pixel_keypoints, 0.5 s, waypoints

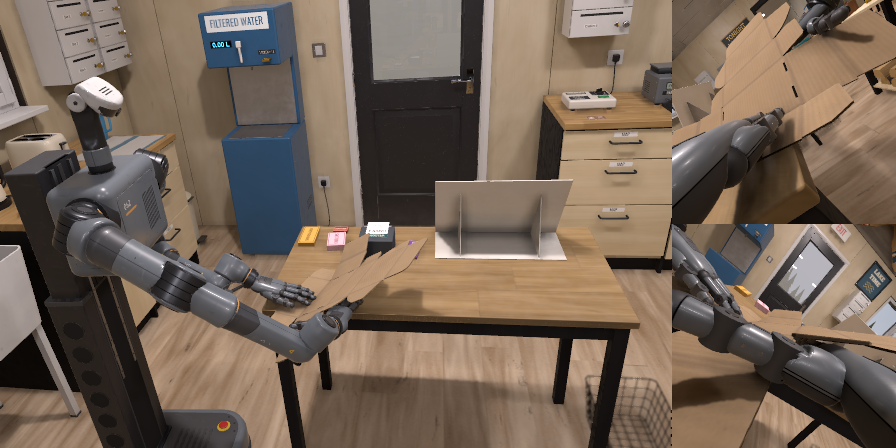R 13 302 1466, 20 65 73, 27 -75 60, 96, tips 123 -2 30, 33 142 97, 6 153 101, -22 144 97. L -163 277 1644, 35 86 38, -93 26 28, 28, tips 58 -104 74, 33 -142 97, 6 -155 99, -22 -143 98. Base. Camera 1725, -8 -89 -44

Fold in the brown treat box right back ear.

R502651473504714474523660468t501502501i500501499r500500501 L435589503442638503452635506t500500501i500502503m500524520r500500500 B500500500
